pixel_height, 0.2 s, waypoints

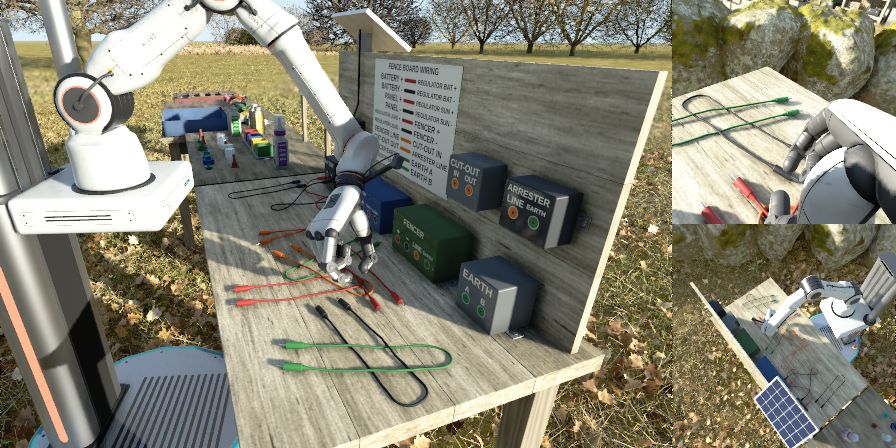R 44 448 713, 30 91 -29, -70 0 -71, 12, tips 24 43 154, 24 91 157, 9 61 105, -14 57 94, -30 55 85. Base. Camera 495, 0 42 91, 100 0 0

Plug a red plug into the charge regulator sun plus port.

R356279044499500499501t500500500i500500500m500500500r500500500l500500500 B500500500
